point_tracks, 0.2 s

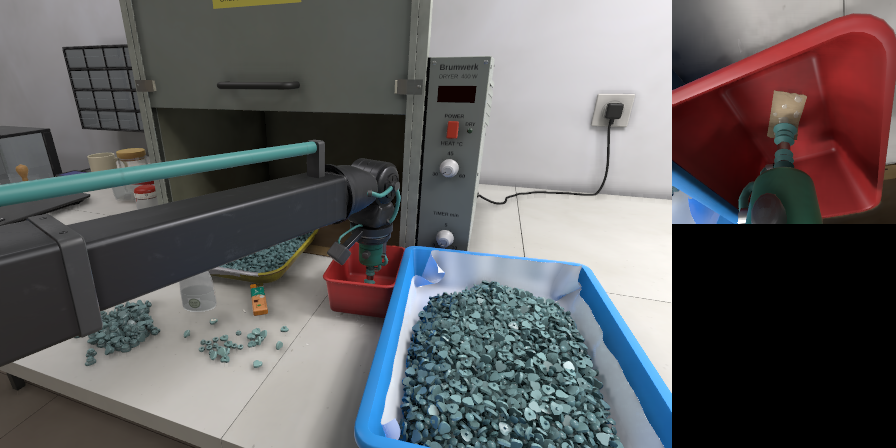R 59 113 685, 1 93 37, -92 -13 37, 40. Camera 373, -1 -93 -37
0: (370.4, 224.3, 0.641)
1: (385.6, 291.3, 0.674)
2: (352.9, 284.6, 0.696)

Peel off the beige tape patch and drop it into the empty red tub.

0: (374.2, 225.4, 0.638)
1: (389.3, 292.7, 0.672)
2: (356.3, 285.9, 0.694)
